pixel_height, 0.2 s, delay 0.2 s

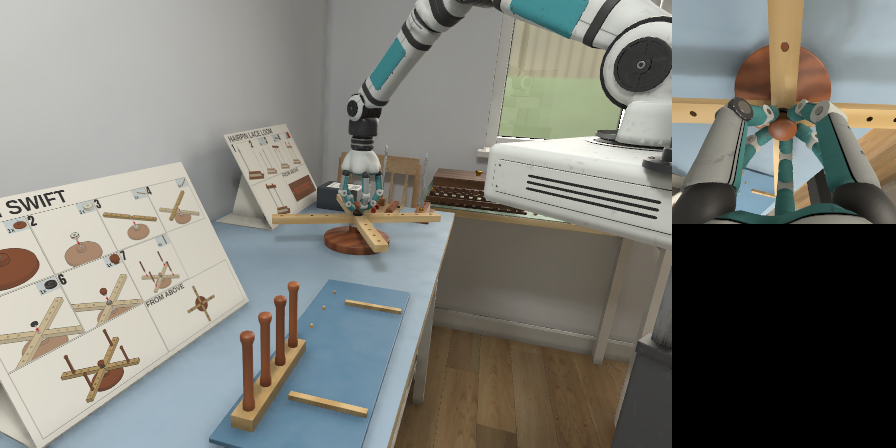R 75 318 1166, 1 100 0, 74 0 -67, 26, tips 0 -23 146, 20 -8 146, 13 15 145, -9 18 146, -22 -4 146. Camera 428, 1 31 95, 100 -4 0

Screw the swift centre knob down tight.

R358203111500481500502t500499500i501500500m500501500r500501500l499500500
